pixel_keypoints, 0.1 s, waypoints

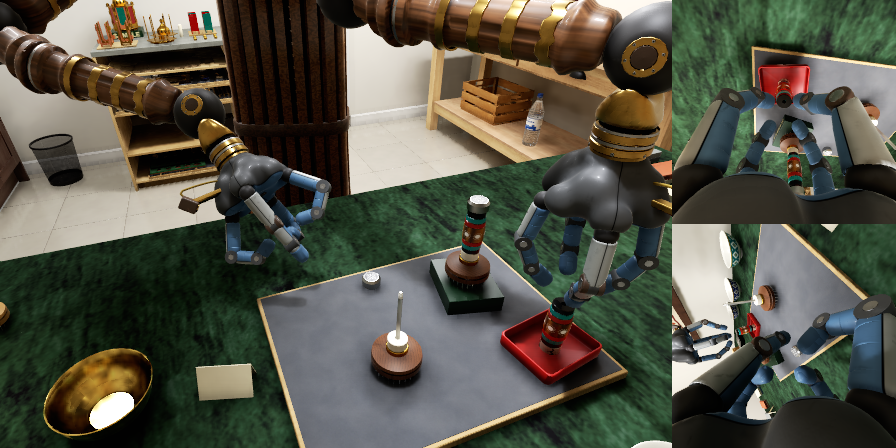R -57 44 672, 59 80 -12, 15 4 99, 15, tips 0 0 178, 35 0 132, 0 34 132, -34 0 132. L 308 71 560, 3 84 55, -31 53 -79, 43, tips 0 31 179, 31 0 179, 0 -31 178, -31 0 178. Base. Camera 527, -3 -83 -55

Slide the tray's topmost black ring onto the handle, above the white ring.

R420450501460540504465540497i500500500m500500500r500500500 L757479516733615520728575508t500496500i496500500m500504500r504500500 B500499500
